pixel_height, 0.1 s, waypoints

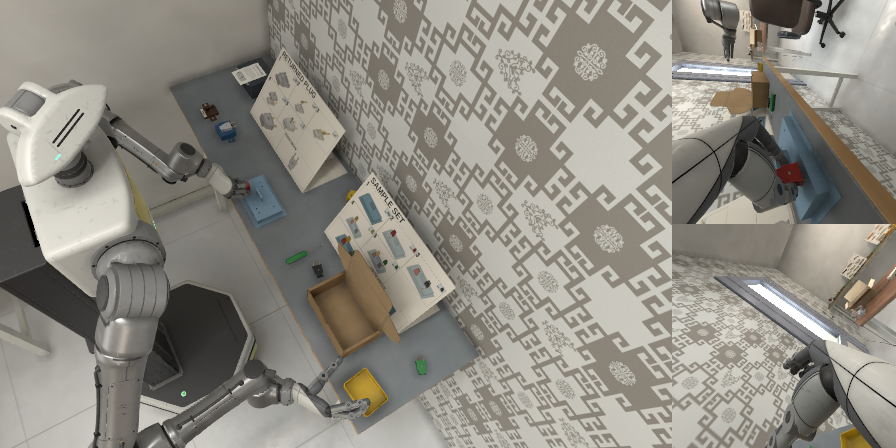R 137 1165 181, 85 -9 52, 51 -12 -85, 104, tips 9 -10 133, 25 112 135, 7 113 135, -11 113 131. L -201 1337 838, 63 66 41, -55 1 83, 14, tips 15 -28 134, 17 -70 135, 7 -48 68, -11 -46 60. Base. Camera 1386, 7 88 47, 100 -8 0

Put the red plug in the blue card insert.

R350380221 L244188043500500500486t499492498i501508498m500500501r500501501 B500500500
